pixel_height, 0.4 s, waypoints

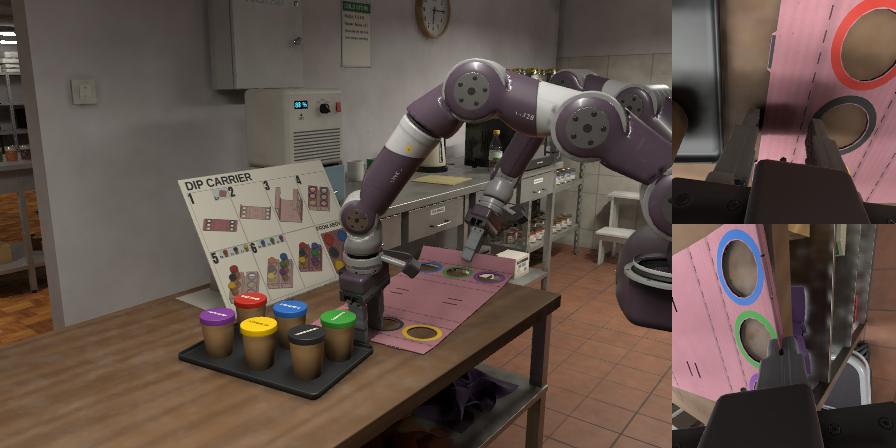R 320 414 1406, -45 84 -30, 47 52 72, 2. L 52 429 1008, 6 99 14, 55 -15 82, 45. Base. Camera 447, 0 23 97, 100 1 0

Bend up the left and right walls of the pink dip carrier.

R471247052506500508498 L370322025519498495500 B500500500
